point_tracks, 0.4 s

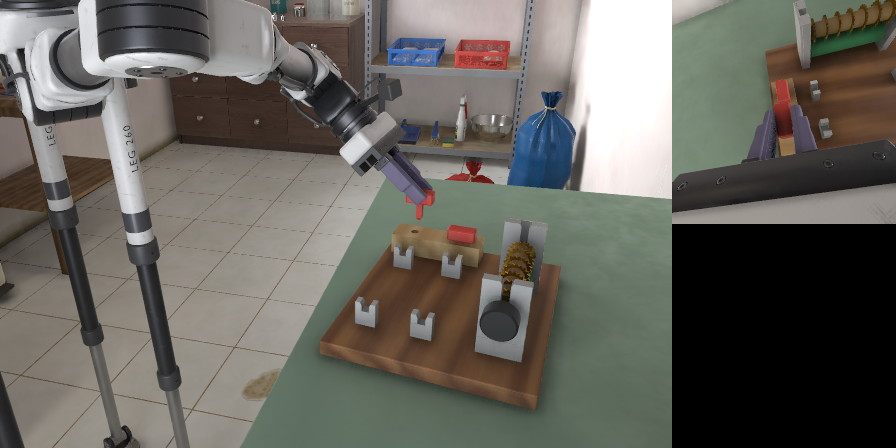R 121 -47 858, 69 72 3, -39 41 -82, 19. Camera 453, -2 -90 -44
0: (361.5, 129.6, 0.854)
1: (422.3, 185.4, 0.874)
2: (414.8, 195.2, 0.842)

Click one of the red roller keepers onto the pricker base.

0: (402.5, 99.5, 0.787)
1: (465.9, 163.0, 0.799)
2: (462.6, 168.0, 0.783)
